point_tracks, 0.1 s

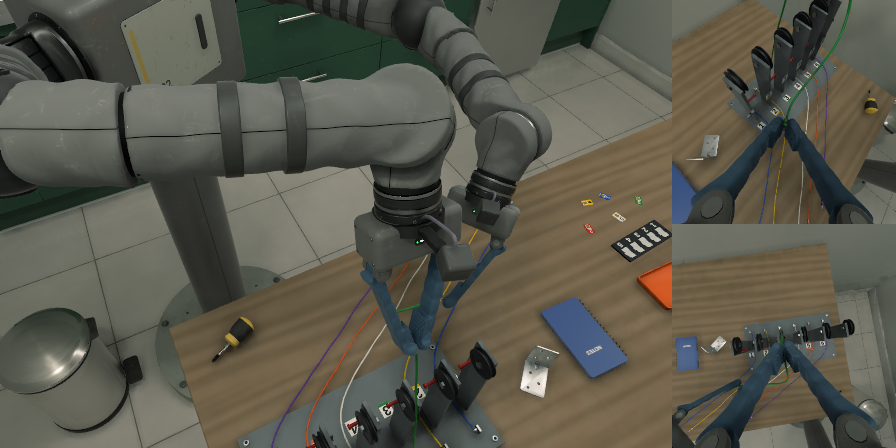R 85 127 546, 10 87 48, -89 30 -36, 0. L 164 108 740, -32 91 28, -86 -40 32, 4. Camera 827, 1 -63 -78
0: (407.9, 245.6, 0.488)
1: (418.0, 333.3, 0.550)
2: (403.1, 340.0, 0.542)
10: (474.4, 222.5, 0.707)
11: (435.6, 290.8, 0.743)
12: (450.4, 297.9, 0.736)

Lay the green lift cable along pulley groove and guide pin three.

0: (372.1, 226.9, 0.547)
1: (391.6, 311.2, 0.601)
2: (377.7, 317.3, 0.594)
10: (470.2, 216.8, 0.737)
11: (434.5, 282.3, 0.777)
12: (446.2, 287.9, 0.771)
